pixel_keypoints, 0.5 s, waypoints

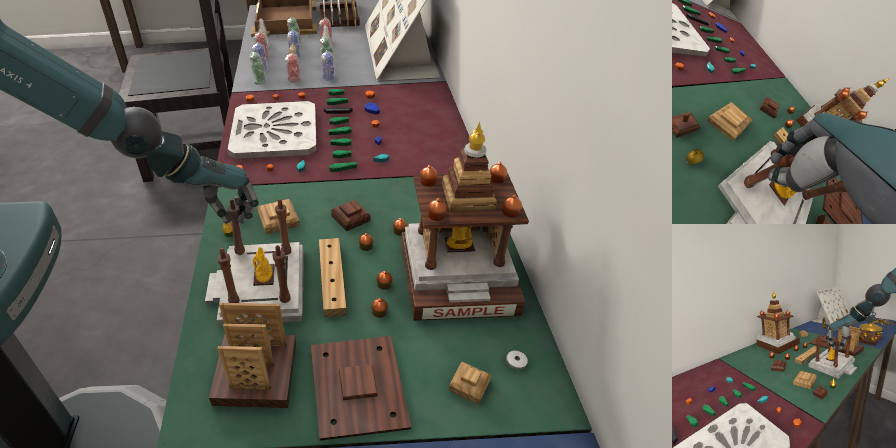R -188 -17 990, 4 75 66, 96 -21 18, 7, tips 15 36 125, 24 56 125, 6 60 126. Base. Camera 766, -4 -75 -66

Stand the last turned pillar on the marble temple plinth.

R379407510389491508401487507t500505498i499498499m500497499 B500500500
